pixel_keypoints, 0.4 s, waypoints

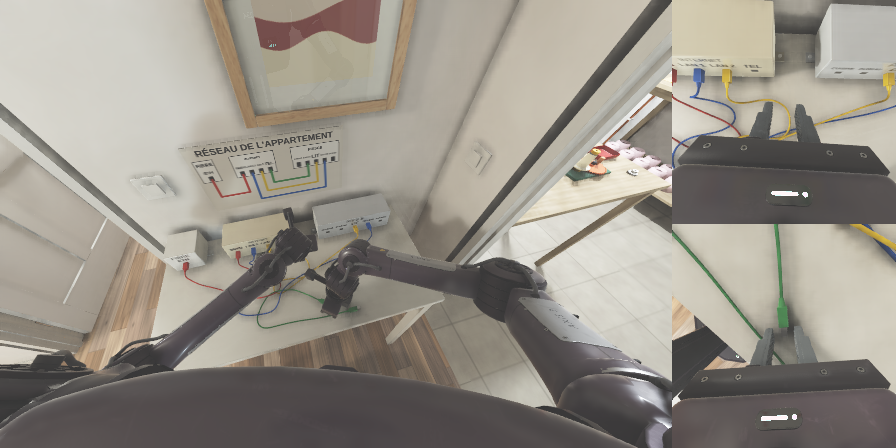R -14 256 716, -14 57 81, 36 -74 58, 27. L -119 71 723, -11 11 99, 98 -15 12, 30. Base. Head 5 52. Camera 740, 0 -61 -79

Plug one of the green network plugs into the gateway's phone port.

R500600500494622511496614489 L460530500 B500500500 E500500
